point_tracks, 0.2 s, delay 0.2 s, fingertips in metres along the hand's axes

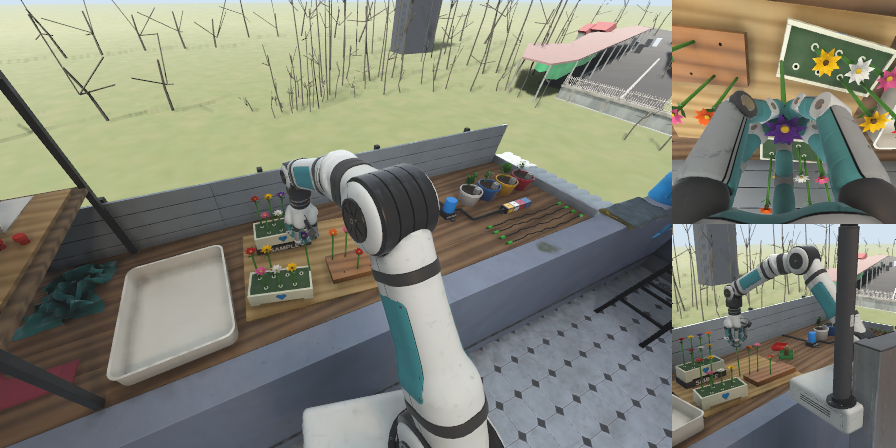R -106 48 854, 0 72 69, -85 -36 37, 6, tips 0 -12 145, 10 -3 143, 6 8 144, -6 8 144, -9 -2 144. Base. Camera 864, 0 -74 -67
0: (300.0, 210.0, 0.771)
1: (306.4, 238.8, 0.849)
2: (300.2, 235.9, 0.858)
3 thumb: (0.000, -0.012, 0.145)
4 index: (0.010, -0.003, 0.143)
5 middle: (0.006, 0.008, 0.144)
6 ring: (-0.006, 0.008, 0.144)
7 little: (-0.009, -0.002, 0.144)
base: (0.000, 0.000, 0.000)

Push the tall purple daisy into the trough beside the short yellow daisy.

0: (286.0, 210.0, 0.766)
1: (292.7, 239.0, 0.844)
2: (288.9, 235.3, 0.856)
3 thumb: (0.000, -0.010, 0.144)
4 index: (0.008, -0.003, 0.142)
5 middle: (0.005, 0.006, 0.142)
6 ring: (-0.005, 0.007, 0.143)
7 little: (-0.006, -0.002, 0.142)
